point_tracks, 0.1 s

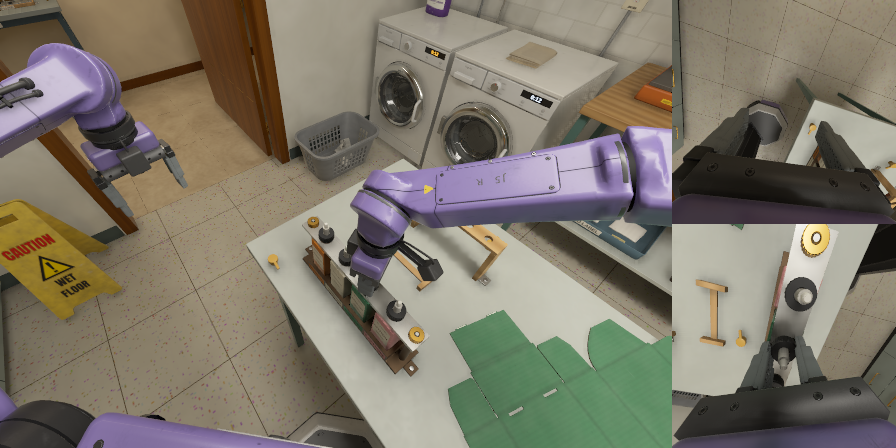R 64 105 546, -1 63 78, -47 68 -56, 32. L -342 -58 549, -1 63 78, 71 -55 45, 94. Base. Camera 650, 0 -62 -78
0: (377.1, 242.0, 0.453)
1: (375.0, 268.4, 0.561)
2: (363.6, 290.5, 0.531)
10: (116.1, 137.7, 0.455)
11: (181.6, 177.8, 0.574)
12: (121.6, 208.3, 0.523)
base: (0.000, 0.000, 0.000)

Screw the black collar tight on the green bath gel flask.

0: (377.1, 242.0, 0.453)
1: (372.0, 274.7, 0.552)
2: (367.5, 283.1, 0.541)
10: (116.3, 137.7, 0.455)
11: (181.7, 177.7, 0.574)
12: (121.8, 208.2, 0.523)
base: (0.000, 0.000, -0.001)
